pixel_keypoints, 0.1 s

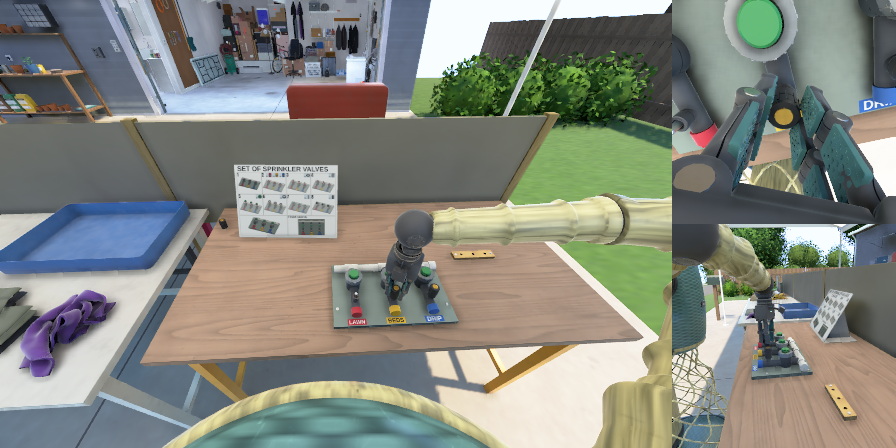R 175 185 649, 0 75 66, 88 31 -37, 24. Base. Head 0 41. Camera 662, 0 -76 -65

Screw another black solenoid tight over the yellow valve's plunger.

R567554499554589499564598499 B500500500
